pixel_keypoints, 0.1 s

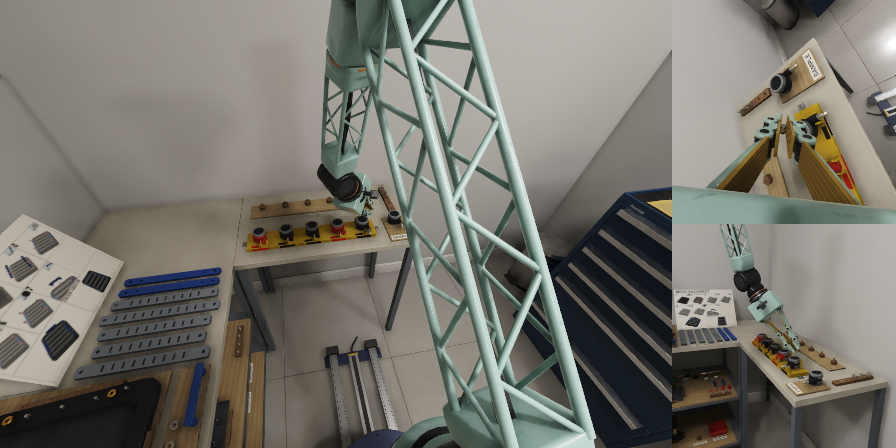R 126 -59 1031, 37 21 91, -32 94 -9, 9. Base. Camera 780, 0 -74 -68

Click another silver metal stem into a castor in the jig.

R519472476528480480526485483 B500500500
